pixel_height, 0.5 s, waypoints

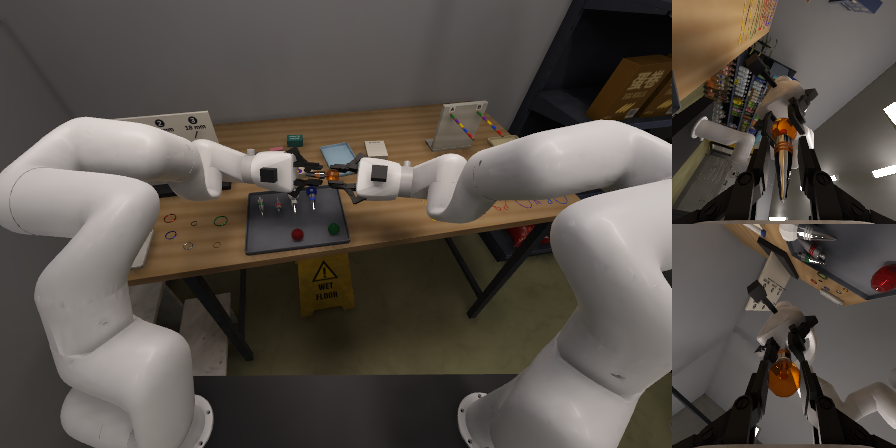R 8 466 572, -98 4 17, -13 51 -85, 33. L -60 467 582, 98 -4 -17, 4 -90 44, 30. Camera 644, 0 75 66, 100 0 0

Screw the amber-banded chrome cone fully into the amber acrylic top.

R338175180642495476490 L312173178358505525500
